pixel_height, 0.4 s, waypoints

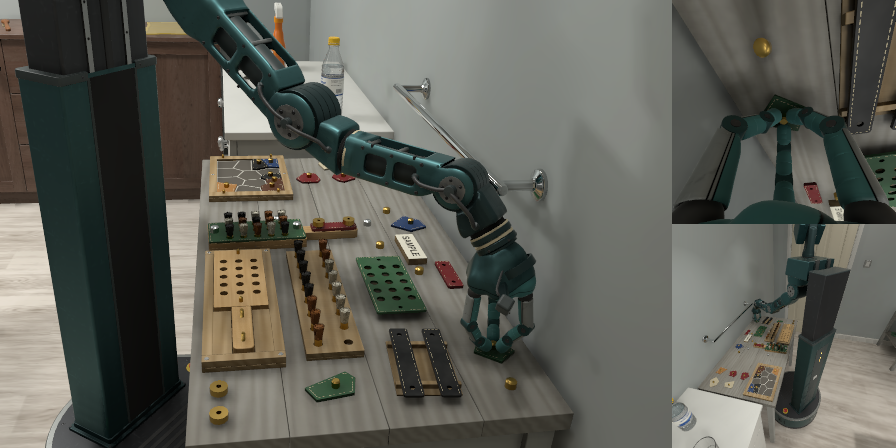R 259 554 788, 7 100 1, -77 5 64, 9, tips 0 -12 153, 11 6 153, -12 7 153. Base. Camera 576, 2 43 90, 100 -5 0

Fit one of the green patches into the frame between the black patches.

R482340019499502507491t500509496i490494494m509494494 B500500500
